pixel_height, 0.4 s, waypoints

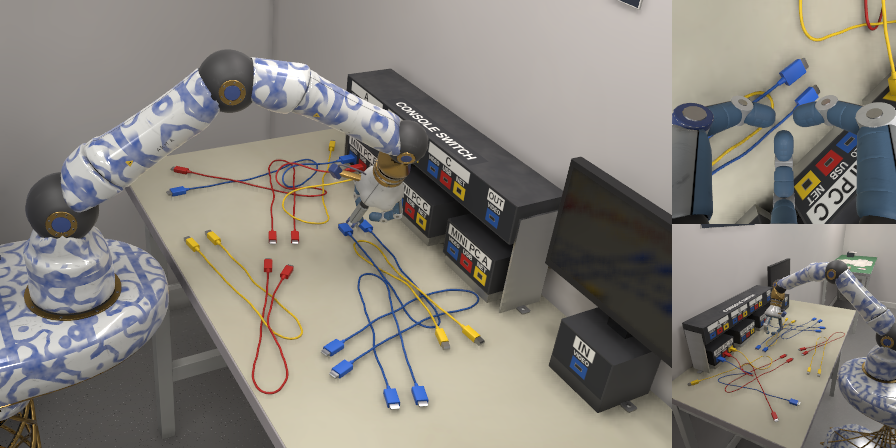R 113 839 1360, -20 88 44, 59 -24 77, 19, tips 0 -17 133, 15 9 133, -15 8 133. Base. Camera 909, 4 53 84, 100 -7 0

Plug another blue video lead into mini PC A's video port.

R348234003502500501501t500500500i500500500m500500500 B500500500
